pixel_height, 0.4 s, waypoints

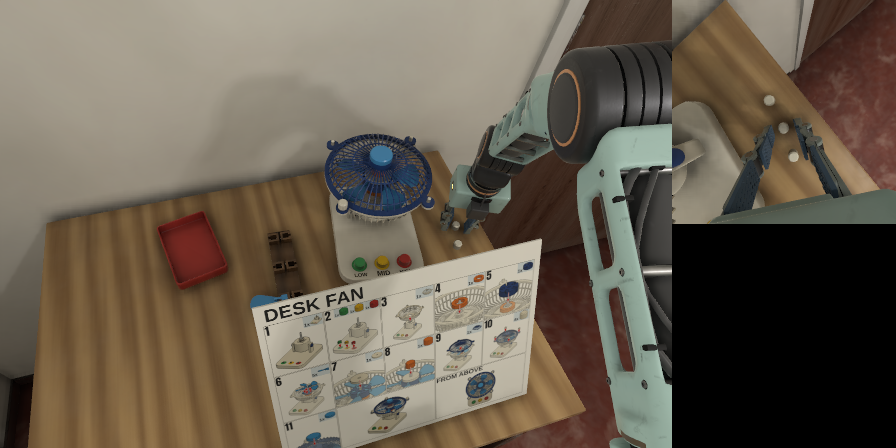R 292 783 572, 3 98 20, 99 0 -14, 36. Base. Camera 807, 4 81 58, 100 -4 0

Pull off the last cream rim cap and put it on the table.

R464183158481506503504 B500500500
